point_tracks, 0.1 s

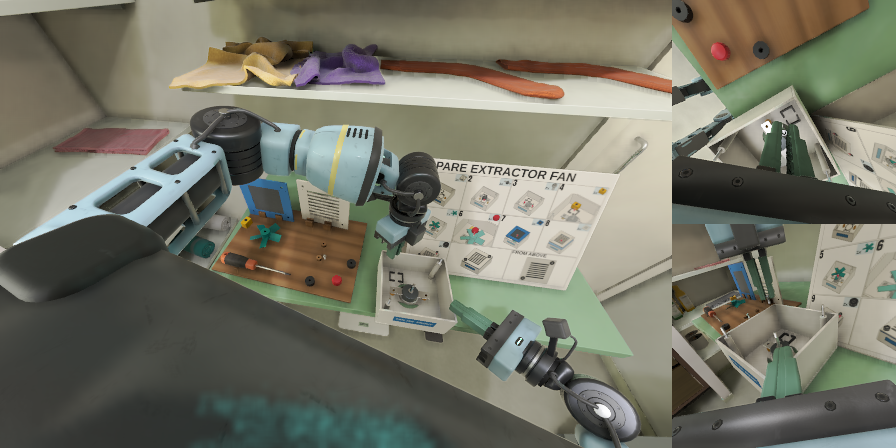R 255 177 472, -58 -41 71, 80 -44 40, 0. L 138 65 534, 0 68 73, 80 -44 40, 8. Base. Camera 1419, 0 -67 -74
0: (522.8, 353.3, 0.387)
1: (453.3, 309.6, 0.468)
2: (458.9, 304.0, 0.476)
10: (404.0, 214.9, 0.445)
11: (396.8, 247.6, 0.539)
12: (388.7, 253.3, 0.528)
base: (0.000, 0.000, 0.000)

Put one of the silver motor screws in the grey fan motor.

0: (523.0, 353.6, 0.388)
1: (453.6, 310.1, 0.469)
2: (459.1, 304.5, 0.477)
10: (423.5, 222.7, 0.430)
11: (411.1, 255.7, 0.522)
12: (406.5, 261.0, 0.513)
